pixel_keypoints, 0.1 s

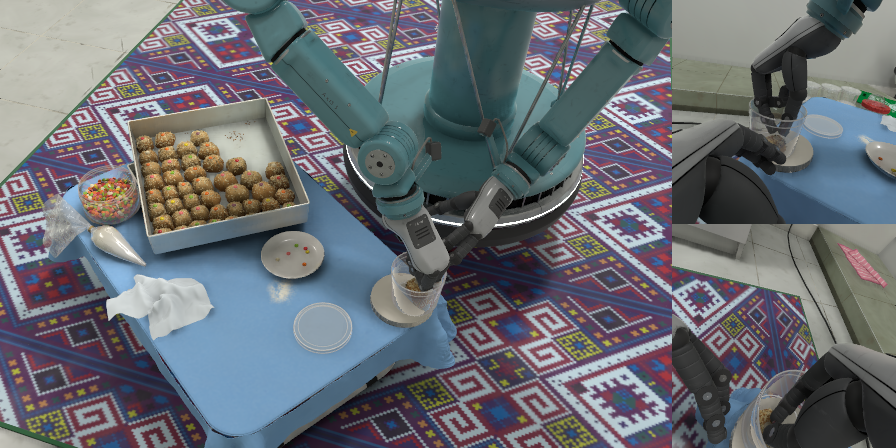R 125 75 1038, -5 49 87, 50 77 -41, 0, tips 15 39 124, 16 57 125, 7 44 71. L 156 16 1119, -78 36 52, 12 -72 69, 92, tips 15 6 125, 21 -101 125, 4 -100 125. Camera 851, 2 -70 -72

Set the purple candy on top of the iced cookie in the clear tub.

R594517502t500501500i500499499m500500500 L659472500595479499593549502t500500500i500501500m500500500
